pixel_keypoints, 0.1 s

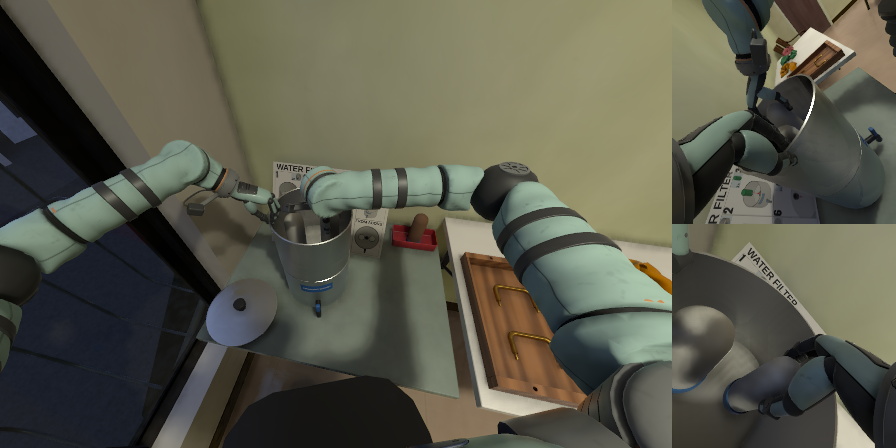R -16 -7 596, -1 69 73, 17 -72 68, 50, tips 12 7 105, 18 71 105, 4 70 105. L -164 -10 555, 13 66 74, -98 20 -2, 0, tips 13 -35 104, 17 -44 104, 3 -43 105. Base. Camera 728, 1 -68 -73

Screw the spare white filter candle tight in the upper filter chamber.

R492440501495511496491480505t501497500i500503500m500504500 L414435499t505462473i498527482m502519487 B500500500
